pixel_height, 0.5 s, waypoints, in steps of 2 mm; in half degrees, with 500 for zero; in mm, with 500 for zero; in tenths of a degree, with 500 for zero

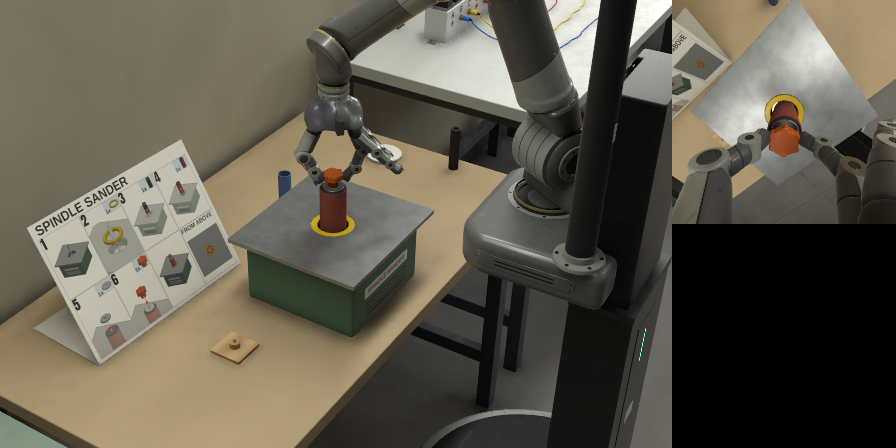R -5 1116 1853, -1 100 1, 98 1 22, 35, tips 0 -30 176, 30 121 160, 0 28 178, -30 125 157. Base. Camera 2119, 0 56 83, 100 0 0

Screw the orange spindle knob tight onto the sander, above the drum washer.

R332172501500576500481t500527490i500490508m500463483r500488509 B500500500
